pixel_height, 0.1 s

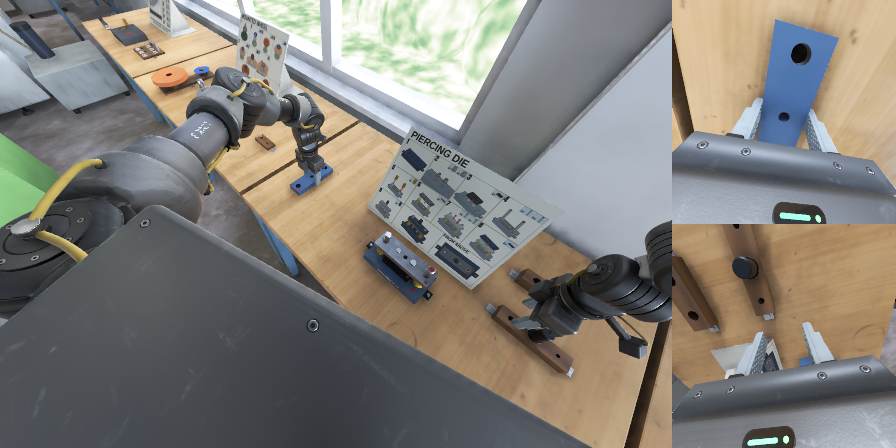R 422 531 93, -1 100 0, -72 0 -69, 50. L -95 662 627, 0 100 0, 69 0 -72, 56. Base. Camera 676, 0 85 53, 100 0 0

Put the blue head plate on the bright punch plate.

R551323137500500500500 L311176015500500500490 B500500500
